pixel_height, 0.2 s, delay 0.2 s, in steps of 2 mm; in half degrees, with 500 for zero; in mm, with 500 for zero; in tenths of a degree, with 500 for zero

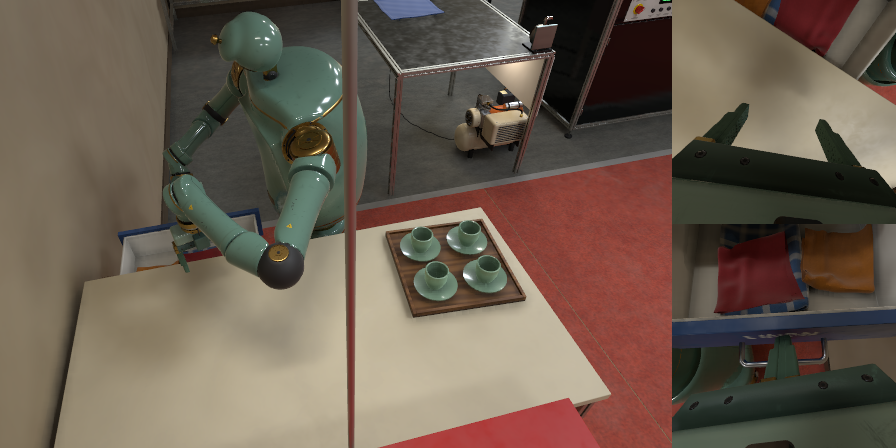R -486 1026 1091, 14 80 -59, -93 -11 -36, 0. L -346 876 797, 1 100 0, 88 -1 48, 94. Base. Camera 1774, -2 69 72, 100 2 0

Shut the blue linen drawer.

R190233374499500500500 L216267453500496500507
